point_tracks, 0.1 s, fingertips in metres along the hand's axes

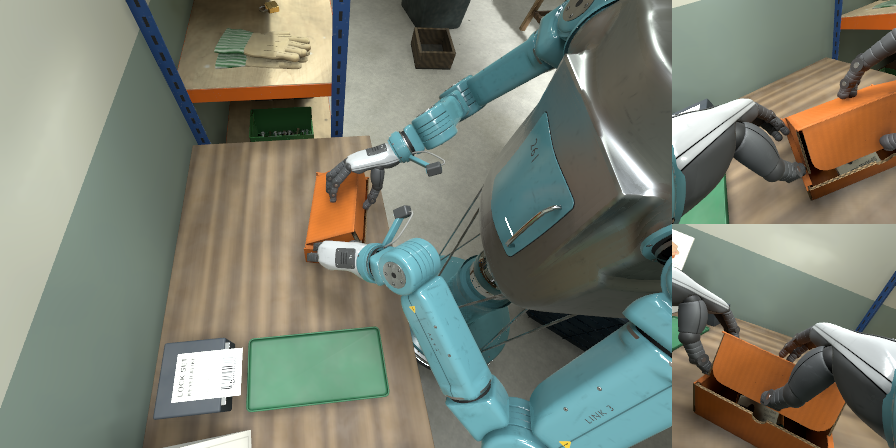R 30 -53 676, -32 77 55, -95 -23 -22, 60, tips 15 8 124, 22 83 126, 4 83 125. L 5 58 652, 2 7 100, 100 2 -2, 50, tips 16 -14 125, 21 -79 126, 4 -80 125. Base. Camera 684, 2 -49 -87
0: (369.7, 148.4, 0.610)
1: (365.9, 203.0, 0.685)
2: (331.3, 193.8, 0.667)
3 thumb: (0.015, 0.008, 0.124)
4 index: (0.022, 0.083, 0.126)
5 middle: (0.004, 0.083, 0.125)
10: (337.1, 252.0, 0.532)
11: (354.5, 251.0, 0.651)
12: (320.8, 250.5, 0.652)
13 thumb: (0.016, -0.014, 0.125)
14 index: (0.021, -0.079, 0.126)
15 middle: (0.004, -0.080, 0.125)
base: (0.000, 0.000, 0.000)

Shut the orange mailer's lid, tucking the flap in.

0: (376.8, 155.5, 0.625)
1: (361.7, 206.0, 0.698)
2: (336.9, 197.3, 0.678)
3 thumb: (0.015, 0.016, 0.124)
4 index: (0.021, 0.079, 0.126)
5 middle: (0.004, 0.080, 0.125)
10: (337.5, 252.8, 0.541)
11: (353.9, 252.3, 0.660)
12: (321.9, 251.7, 0.661)
13 thumb: (0.011, -0.016, 0.125)
14 index: (0.021, -0.079, 0.125)
